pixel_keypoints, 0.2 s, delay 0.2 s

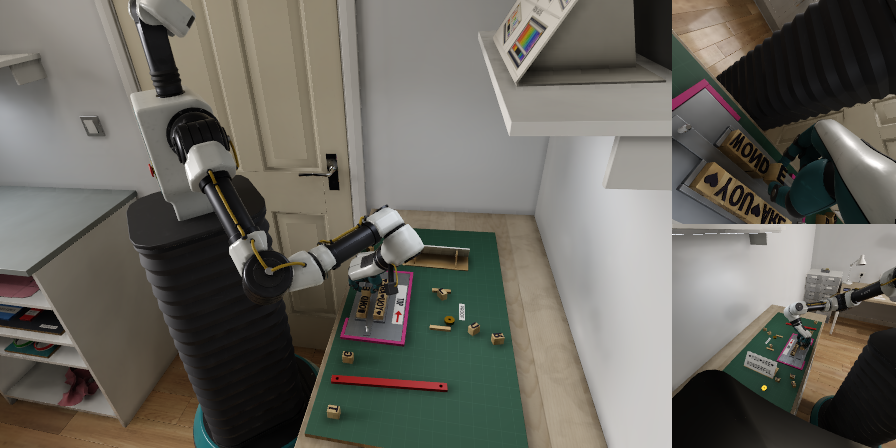R 82 173 1102, 16 61 77, -97 -5 25, 9, tips 16 31 124, 16 65 125, 7 45 62, -10 43 56, -22 42 51. Base. Camera 789, -9 -85 -52

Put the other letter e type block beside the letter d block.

R524566507533602507526601505t501510497i501491497m500499501r500500500l501499501 B500500500
